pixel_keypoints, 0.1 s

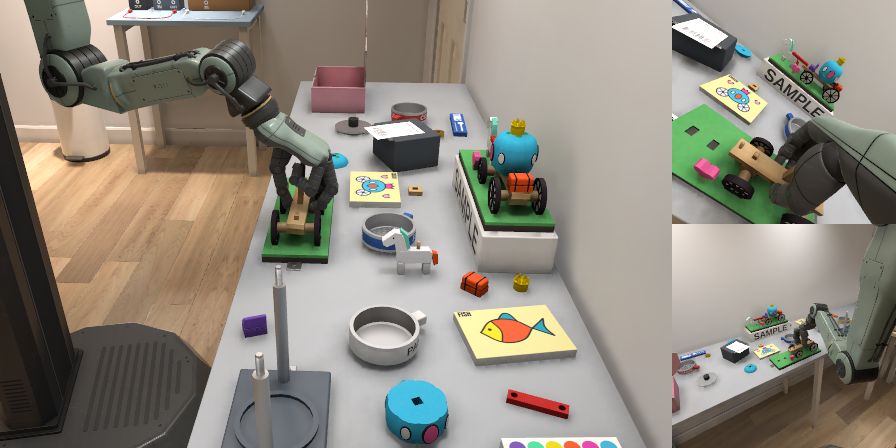R -61 -43 1082, -7 88 48, 100 9 -2, 26, tips 20 33 149, 31 77 150, 8 78 150, -14 52 67. Base. Camera 558, 0 -87 -49

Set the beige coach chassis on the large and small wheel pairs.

R464370499455465501472466501t501510498i499493498m500496499r500500500 B500500500
